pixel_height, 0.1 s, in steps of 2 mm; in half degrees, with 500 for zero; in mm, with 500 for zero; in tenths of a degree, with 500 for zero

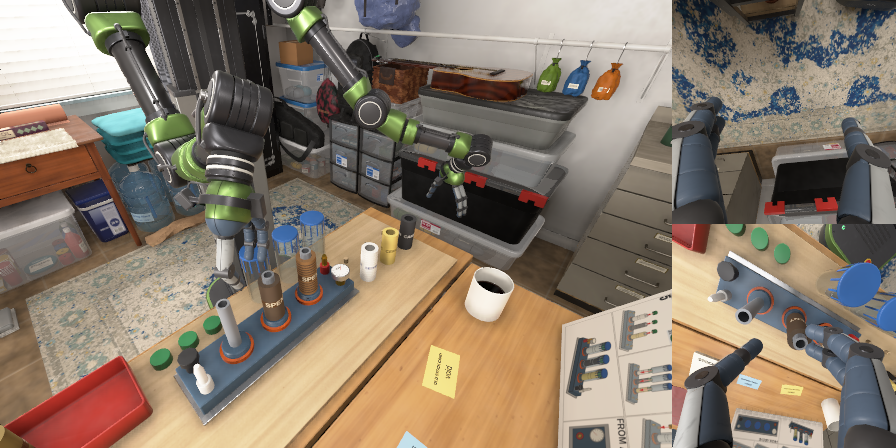R -143 338 353, 0 100 0, 17 0 98, 47, tips 0 -33 145, 12 32 147, -12 31 147. L 389 593 941, 0 100 0, -55 0 84, 126, tips 0 75 145, 12 -74 147, -12 -74 147. Base. Camera 1383, 0 59 81, 100 1 0

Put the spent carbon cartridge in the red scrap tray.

R263264517500500500501t500500500i500501500m500500500 L444202395 B500500500
